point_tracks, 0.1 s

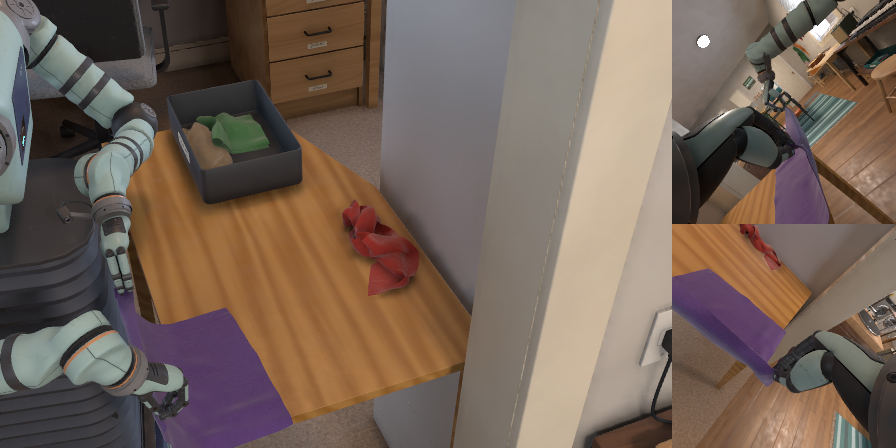R -247 261 1187, -16 75 65, 92 -13 38, 0, tips 12 38 102, 17 44 105, 4 42 103. L -348 103 1382, 18 96 21, -32 -15 94, 0, tips 12 -39 102, 17 -45 104, 4 -44 104. Base. Camera 1877, 0 -78 -63
0: (161.9, 353.5, 1.109)
1: (152.2, 410.2, 1.183)
2: (166.4, 407.2, 1.191)
3: (0.012, 0.038, 0.102)
4: (0.017, 0.044, 0.105)
5: (0.004, 0.042, 0.103)
10: (105.2, 215.6, 1.356)
11: (121.8, 284.9, 1.391)
12: (122.8, 287.6, 1.372)
13: (0.012, -0.039, 0.102)
14: (0.017, -0.045, 0.104)
15: (0.004, -0.044, 0.104)
base: (0.000, 0.000, 0.000)

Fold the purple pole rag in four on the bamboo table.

0: (175.5, 340.5, 1.103)
1: (165.6, 398.4, 1.177)
2: (179.8, 395.4, 1.184)
3: (0.015, 0.052, 0.096)
4: (0.016, 0.031, 0.099)
5: (0.004, 0.040, 0.102)
10: (115.9, 204.6, 1.350)
11: (132.4, 274.6, 1.385)
12: (133.7, 277.1, 1.366)
13: (0.015, -0.051, 0.096)
14: (0.017, -0.035, 0.100)
15: (0.004, -0.042, 0.102)
